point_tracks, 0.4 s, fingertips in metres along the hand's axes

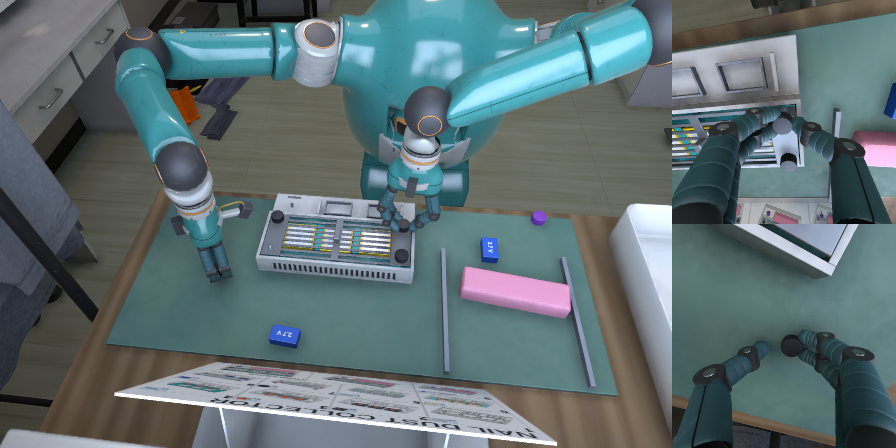R -215 68 864, 3 65 76, 33 71 -62, 32, tips 0 -25 146, 12 24 147, -12 24 147. L 124 -3 852, -4 67 74, 95 25 -17, 11, tips 0 15 145, 12 -12 147, -12 -14 146. Base. Camera 1519, -3 -65 -76
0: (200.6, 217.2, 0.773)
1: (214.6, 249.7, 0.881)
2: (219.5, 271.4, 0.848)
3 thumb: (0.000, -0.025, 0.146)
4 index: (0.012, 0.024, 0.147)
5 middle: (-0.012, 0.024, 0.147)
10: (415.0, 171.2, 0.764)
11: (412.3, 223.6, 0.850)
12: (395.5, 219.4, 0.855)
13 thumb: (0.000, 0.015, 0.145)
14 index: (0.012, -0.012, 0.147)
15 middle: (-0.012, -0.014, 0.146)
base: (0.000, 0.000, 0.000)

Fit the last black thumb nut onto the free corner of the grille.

0: (200.9, 218.1, 0.772)
1: (215.2, 251.9, 0.877)
2: (219.5, 271.0, 0.849)
3 thumb: (0.000, -0.019, 0.146)
4 index: (0.012, 0.019, 0.147)
5 middle: (-0.012, 0.019, 0.147)
10: (415.0, 171.3, 0.764)
11: (409.4, 223.0, 0.851)
12: (398.5, 220.3, 0.854)
13 thumb: (0.000, -0.001, 0.138)
14 index: (0.012, 0.000, 0.142)
15 middle: (-0.012, 0.002, 0.140)
